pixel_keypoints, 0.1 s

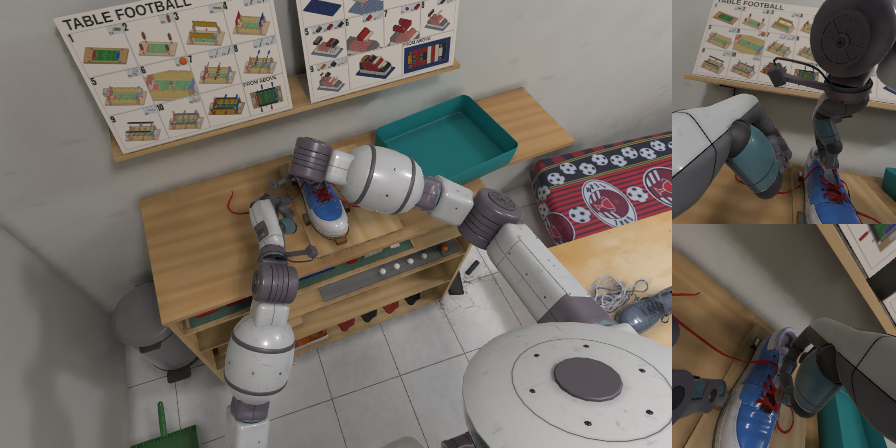R -57 -120 1157, 22 47 85, -27 -81 52, 0, tips 25 50 134, 30 65 136, 9 56 79. L -128 -51 1066, 27 -35 90, 65 76 10, 0, tips 30 -55 100, 26 -60 154, 8 -55 93. Base. Camera 1826, 0 -54 -84

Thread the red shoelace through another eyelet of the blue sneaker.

R466391490479436490478427491t500511494i500489494m500499501 L416489475444474475440464478t500500500i500501500m500500500 B500500500
